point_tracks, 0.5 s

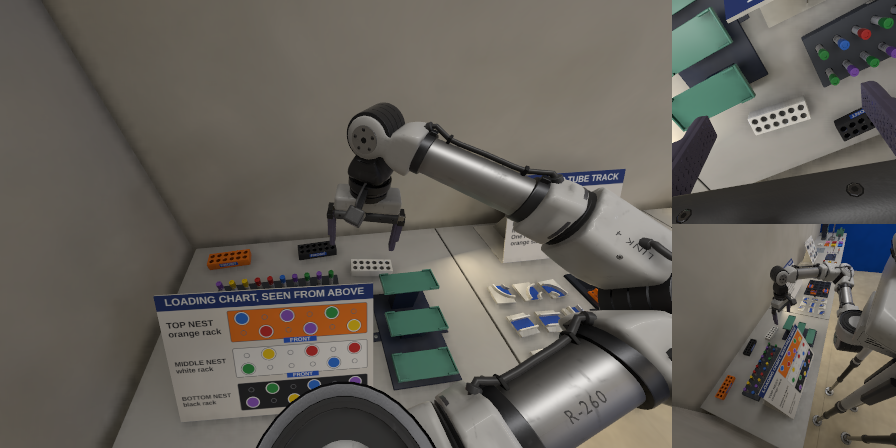R 54 35 483, -1 74 67, -99 -9 8, 110. Base. Camera 1465, 0 -74 -67
0: (367.2, 191.5, 0.402)
1: (393.0, 243.0, 0.478)
2: (329.7, 236.7, 0.489)
base: (0.000, 0.000, 0.000)

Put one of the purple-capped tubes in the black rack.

0: (357.5, 199.6, 0.426)
1: (371.7, 248.5, 0.499)
2: (335.3, 240.3, 0.515)
